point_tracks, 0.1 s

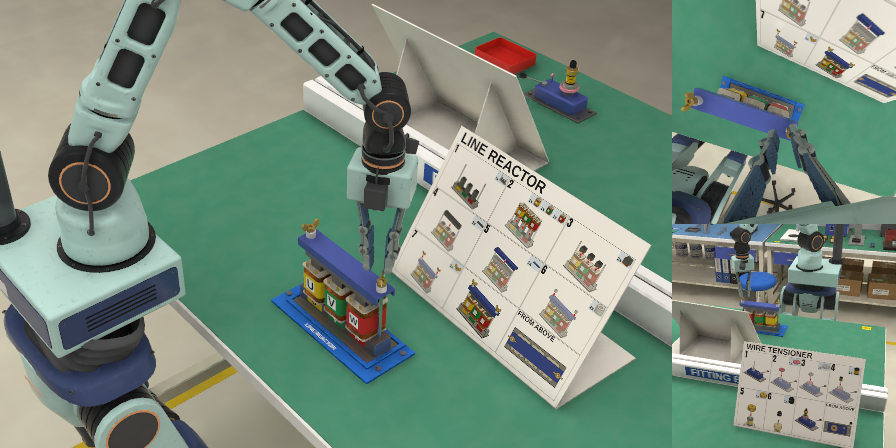R 68 53 1525, -1 80 60, 96 17 -21, 20. Base. Camera 1165, 0 -80 -61
0: (380.7, 194.6, 1.452)
1: (365.7, 254.4, 1.529)
2: (390.4, 258.9, 1.521)
base: (0.000, 0.000, 0.000)

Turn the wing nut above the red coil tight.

0: (384.5, 200.2, 1.443)
1: (369.2, 260.1, 1.519)
2: (394.0, 264.6, 1.511)
